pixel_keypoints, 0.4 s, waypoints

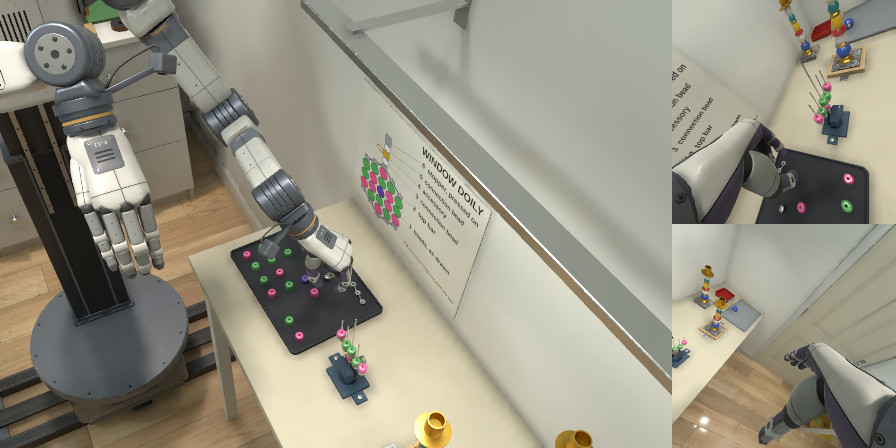R -249 7 786, -6 67 74, 47 67 -57, 96, tips 15 -12 123, 21 106 124, 4 106 125, -13 107 122, -28 104 102. L -15 117 1197, -6 67 74, -96 -24 15, 12, tips 16 -28 124, 15 -66 125, 7 -43 74, -10 -40 66, -22 -39 59. Camera 1095, 6 -67 -74

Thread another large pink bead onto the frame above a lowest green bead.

R284401500 L480528580470580575487587574t500500500i500500501m500500500r500500501l500500500
